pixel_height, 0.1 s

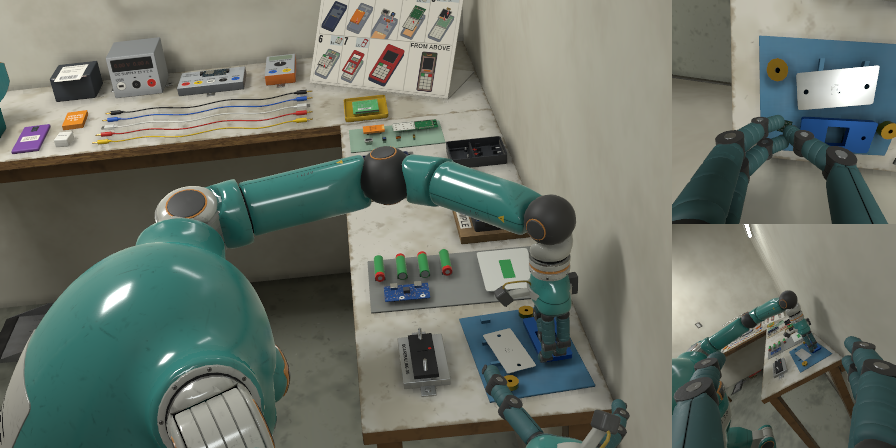R 168 713 759, 7 7 99, 90 42 -10, 126, tips 0 -75 146, 12 74 147, -12 74 147. L 233 934 1105, 1 100 -1, -11 1 99, 0, tips 0 8 145, 12 -8 148, -12 -1 145. Base. Camera 995, -6 52 85, 99 11 0

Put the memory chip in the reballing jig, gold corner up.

R553396282 L524336078500502500500t500491496i500509495m500502498 B500500500
